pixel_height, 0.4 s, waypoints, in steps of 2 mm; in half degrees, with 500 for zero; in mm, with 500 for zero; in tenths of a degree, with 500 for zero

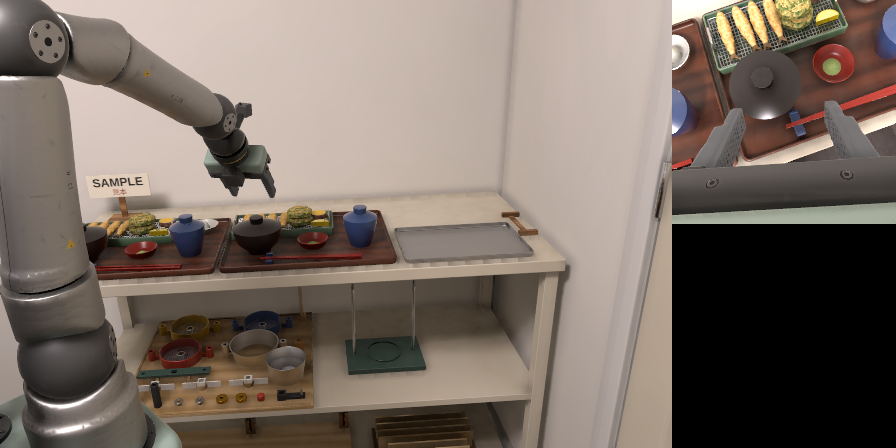R -182 336 1051, 14 78 61, 98 0 -22, 70. Base. Camera 1333, -1 37 93, 100 4 0

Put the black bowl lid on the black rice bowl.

R252194502500500500500 B500500500
